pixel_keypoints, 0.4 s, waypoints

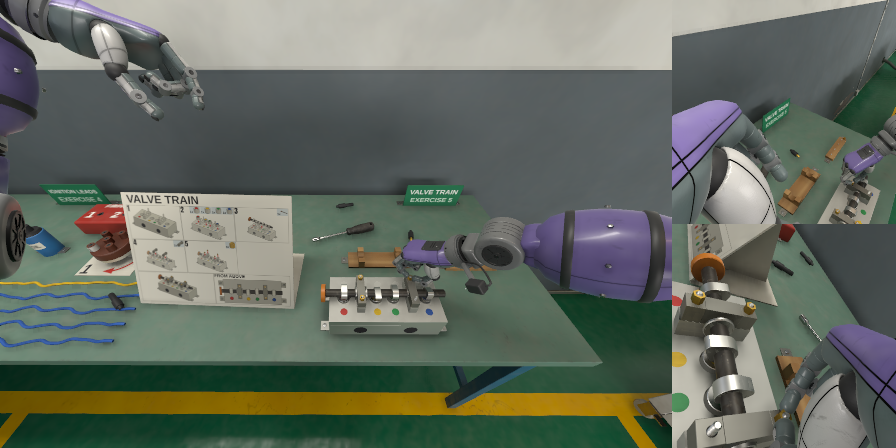R 180 132 548, -3 72 70, -78 -45 43, 1, tips 17 35 106, 19 56 109, 7 45 62, -11 43 56. L -224 -168 314, 49 84 22, -64 52 -57, 25, tips 15 -19 125, 15 -75 125, 6 -43 74, -10 -40 66. Base. Head 0 42. Camera 576, 0 -74 -67

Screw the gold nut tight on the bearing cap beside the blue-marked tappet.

R587533500578585496566574504t500493500i499509499m500499504r500499503 L280186501325326505355317497t500500500i500500500m500500500r500500500 B500500500 E500500
